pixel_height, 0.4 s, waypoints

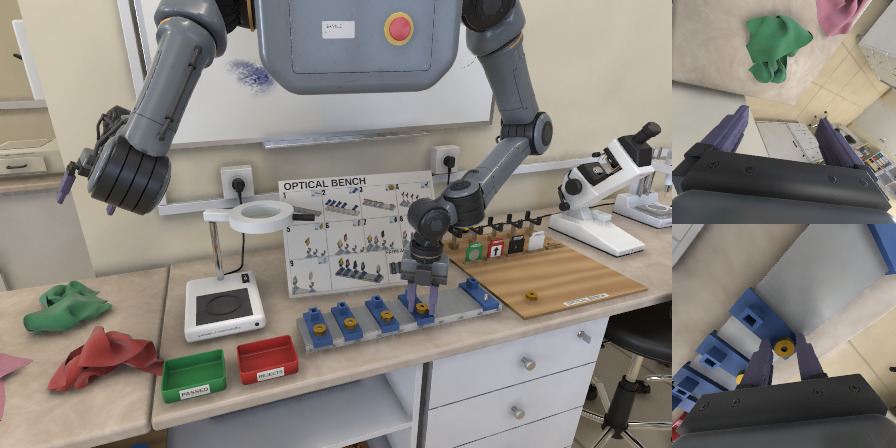R 181 513 753, 0 100 1, 96 0 -27, 34. L -583 305 883, -56 82 -8, -65 -50 -58, 94. Base. Camera 562, -1 39 92, 100 2 0

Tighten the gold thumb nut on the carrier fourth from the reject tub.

R421304050500438500466 L086202257500500500500 B500500500
